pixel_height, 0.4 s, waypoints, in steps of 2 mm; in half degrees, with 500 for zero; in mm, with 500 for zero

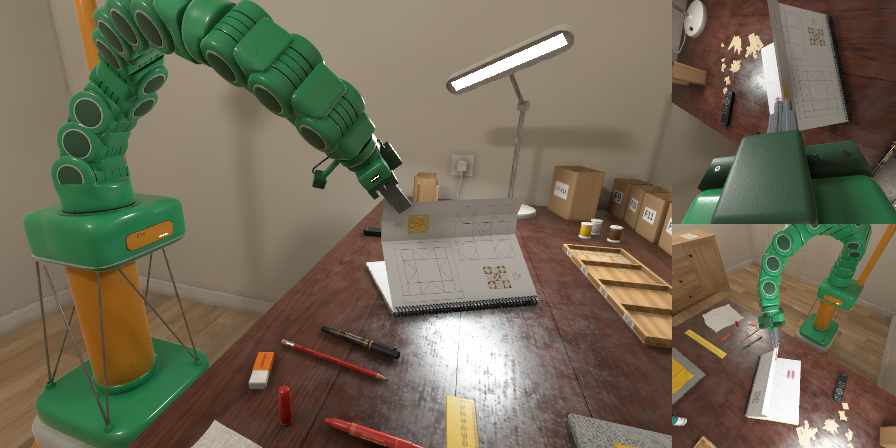R 118 159 618, 60 73 34, 13 33 -93, 0. Camera 1103, 0 30 95, 100 1 0

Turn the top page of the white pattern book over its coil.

R415198485522501501501
